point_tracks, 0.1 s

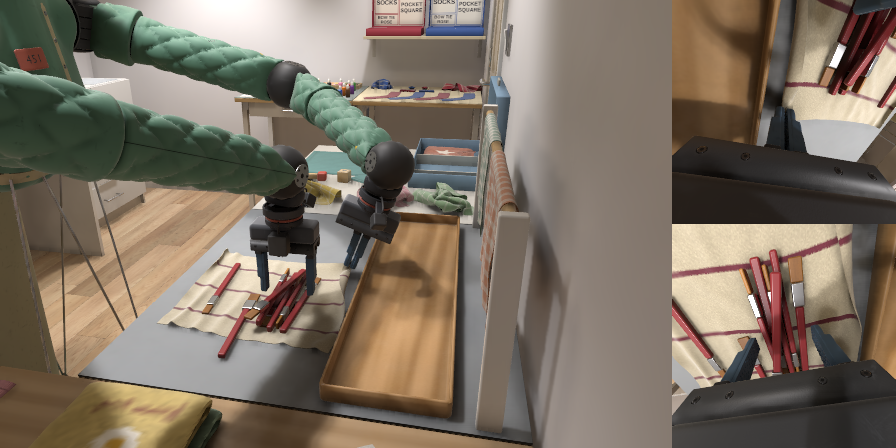R -85 108 954, 1 92 38, 98 6 -19, 73. L 31 72 1056, -32 85 42, -92 -38 7, 2. Base. Camera 494, -1 -93 -38
0: (283.3, 221.4, 0.908)
1: (261.7, 281.9, 0.963)
2: (312.2, 286.4, 0.945)
10: (372.0, 206.7, 1.006)
11: (345.5, 257.3, 1.057)
12: (356.1, 261.7, 1.056)
base: (0.000, 0.000, 0.000)

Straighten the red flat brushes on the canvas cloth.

0: (283.2, 228.6, 0.913)
1: (261.8, 288.4, 0.968)
2: (312.0, 293.0, 0.950)
10: (371.7, 207.1, 1.006)
11: (344.6, 257.5, 1.058)
12: (356.6, 262.4, 1.056)
